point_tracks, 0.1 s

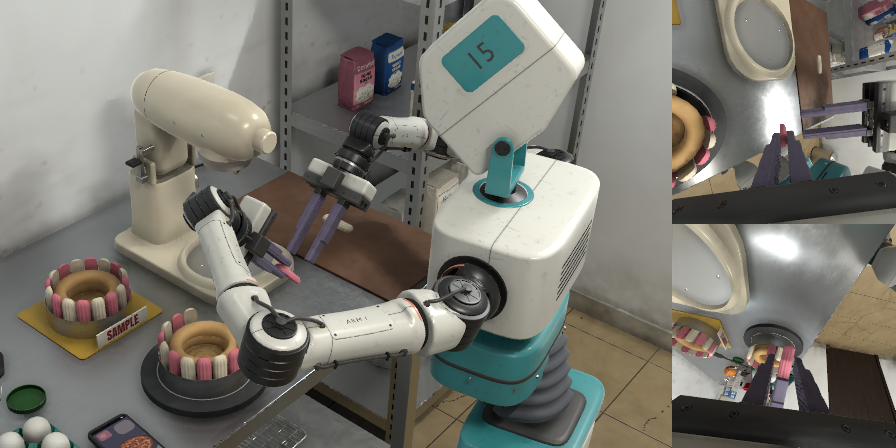R -61 50 1846, -48 87 -10, 80 38 -46, 32. L -100 75 1791, 39 37 84, 49 -86 15, 12. Camera 1204, 3 -84 -54
0: (332.9, 193.6, 1.859)
1: (290.6, 244.9, 1.858)
2: (312.9, 256.1, 1.835)
10: (247.4, 240.9, 1.691)
11: (283.3, 257.4, 1.794)
12: (274.4, 272.9, 1.789)

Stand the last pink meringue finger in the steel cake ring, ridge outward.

0: (335.2, 180.8, 1.894)
1: (296.2, 232.8, 1.901)
2: (320.1, 244.2, 1.887)
10: (242.6, 237.3, 1.691)
11: (276.1, 257.7, 1.794)
12: (267.6, 273.1, 1.786)
